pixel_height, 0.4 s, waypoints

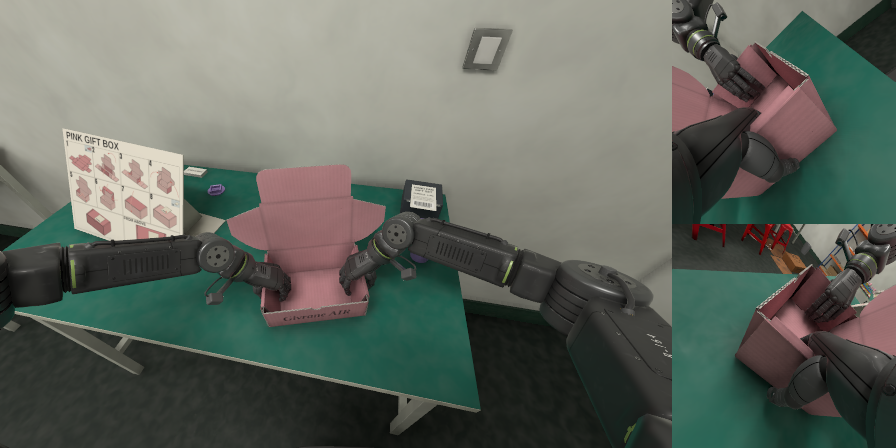R 60 576 348, 9 100 2, -99 9 -12, 36, tips 13 19 104, 22 68 107, 1 68 110, -15 66 104, -25 77 91. L -153 582 325, -6 100 4, -99 -5 -11, 20, tips 14 -26 104, 18 -58 105, 4 -59 106, -10 -61 101, -24 -54 92. Base. Camera 603, 0 71 70, 100 0 0

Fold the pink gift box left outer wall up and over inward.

R360283039501500494497t500499500i500496501m503497498r501499502l502500500 L272299010495498502485t504467482i499523491m500517493r500505500l501504499 B500500500
